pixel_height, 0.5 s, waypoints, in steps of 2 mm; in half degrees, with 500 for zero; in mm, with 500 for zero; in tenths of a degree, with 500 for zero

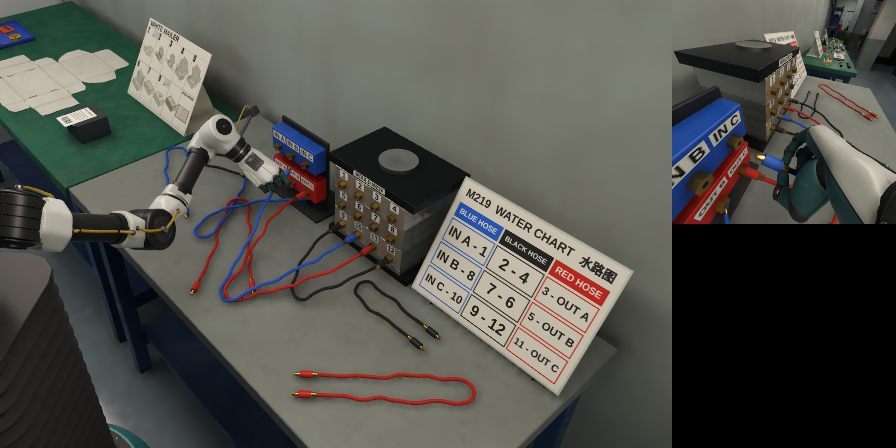R -136 1011 1397, 36 86 35, 69 0 -72, 0, tips 18 35 106, 20 56 107, 7 45 63, -10 43 56, -22 42 51. Base. Camera 2010, 1 64 77, 100 -1 0

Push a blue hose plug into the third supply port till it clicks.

R286183496500505499499t501508496i500492496m500500500r500500500l500500500 B500500500
